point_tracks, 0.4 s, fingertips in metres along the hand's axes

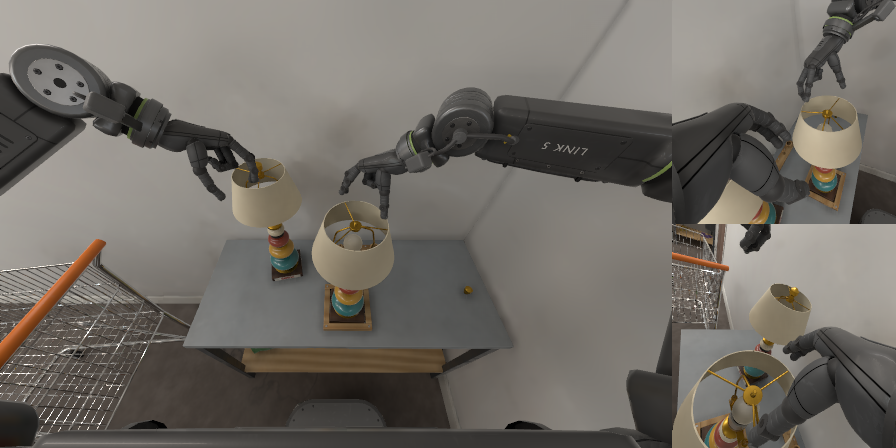R 53 -44 435, -20 78 60, -72 -53 44, 81, tips 13 -11 103, 20 89 104, 5 89 105, -8 33 56, -18 33 50. L -165 -66 371, 36 82 44, -67 56 -49, 47, tips 12 -9 105, 20 -69 105, 5 -69 105, -8 -34 55, -18 -32 50. Base. Head 0 48. Camera 807, 0 -67 -74
0: (382.4, 138.4, 0.364)
1: (383.5, 213.4, 0.413)
2: (343.2, 188.3, 0.458)
3 thumb: (0.013, -0.011, 0.103)
4 index: (0.020, 0.089, 0.104)
5 middle: (0.005, 0.089, 0.105)
6 ring: (-0.008, 0.033, 0.056)
7 little: (-0.018, 0.033, 0.050)
10: (188.6, 107.5, 0.319)
11: (216.7, 193.4, 0.355)
12: (252.7, 174.3, 0.388)
13 thumb: (0.012, -0.009, 0.105)
14 index: (0.020, -0.069, 0.105)
15 middle: (0.005, -0.069, 0.105)
16 ring: (-0.008, -0.034, 0.055)
17 little: (-0.018, -0.032, 0.050)
base: (0.000, 0.000, 0.000)
head: (0.001, 0.836)

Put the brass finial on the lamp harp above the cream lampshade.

0: (410.1, 146.0, 0.383)
1: (401.7, 213.5, 0.439)
2: (374.0, 192.6, 0.481)
3 thumb: (0.013, 0.002, 0.104)
4 index: (0.020, 0.072, 0.106)
5 middle: (0.005, 0.073, 0.105)
7 little: (-0.017, 0.033, 0.050)
10: (188.4, 107.6, 0.319)
11: (216.5, 193.4, 0.355)
12: (252.6, 174.3, 0.388)
14 index: (0.020, -0.068, 0.105)
15 middle: (0.005, -0.068, 0.105)
